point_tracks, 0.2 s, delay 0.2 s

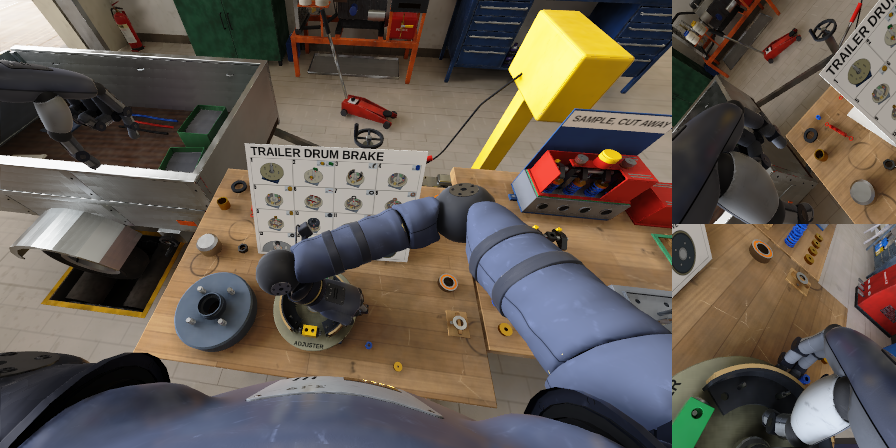R 14 186 564, 0 56 83, 99 11 -8, 32, tips 14 23 124, 24 70 126, 6 70 125, -10 42 56, -22 42 51. L -354 -128 397, -3 55 83, -38 77 -52, 42, tips 15 -6 124, 15 -82 125, 7 -44 74, -10 -40 66, -21 -39 60. Base. Head 4 56. Camera 1500, 0 -56 -83
0: (342.5, 286.6, 0.465)
1: (329.8, 303.4, 0.566)
2: (352.8, 306.5, 0.562)
3: (0.014, 0.023, 0.124)
4: (0.024, 0.070, 0.126)
5: (0.006, 0.070, 0.125)
6: (-0.010, 0.042, 0.056)
7: (-0.022, 0.042, 0.051)
10: (40.6, 60.7, 0.297)
11: (95.8, 155.2, 0.381)
12: (128.4, 131.8, 0.414)
13: (0.015, -0.006, 0.124)
14: (0.015, -0.082, 0.125)
15: (0.007, -0.044, 0.074)
16: (-0.010, -0.040, 0.066)
17: (-0.021, -0.039, 0.060)
base: (0.000, 0.000, 0.000)
head: (0.072, 0.978)

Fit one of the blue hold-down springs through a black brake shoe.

0: (345.6, 279.9, 0.434)
1: (330.8, 297.8, 0.537)
2: (356.6, 303.3, 0.531)
3: (0.014, 0.021, 0.124)
4: (0.024, 0.072, 0.126)
5: (0.006, 0.072, 0.125)
6: (-0.010, 0.041, 0.058)
7: (-0.022, 0.041, 0.053)
10: (129.8, 109.8, 0.322)
11: (165.3, 180.4, 0.415)
12: (187.2, 168.4, 0.431)
13: (0.015, -0.023, 0.124)
14: (0.015, -0.071, 0.125)
